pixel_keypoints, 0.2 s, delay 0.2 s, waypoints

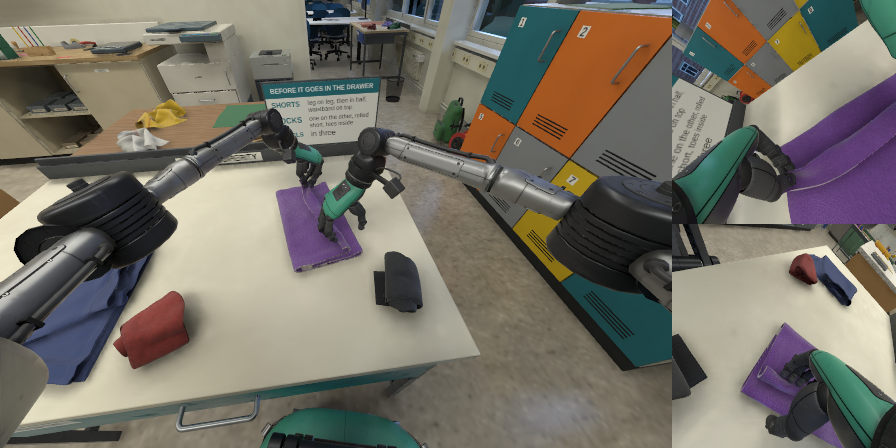R 27 18 550, 22 62 75, -93 36 -3, 56, tips 15 11 125, 21 82 125, 4 82 125, -12 83 122, -28 84 109. L -80 -125 679, -10 62 78, -88 31 -36, 0, tips 16 -35 125, 22 -49 125, 8 -50 125, -13 -47 122, -28 -49 110. Base. Head 6 36. Camera 1233, -2 -69 -73

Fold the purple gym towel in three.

R502456501527500500496518499t500500500i500500500m500500500r500500500l500499500 L473385500t502474489i498509495m497502497r499492502l498493501 B500500500 E499500
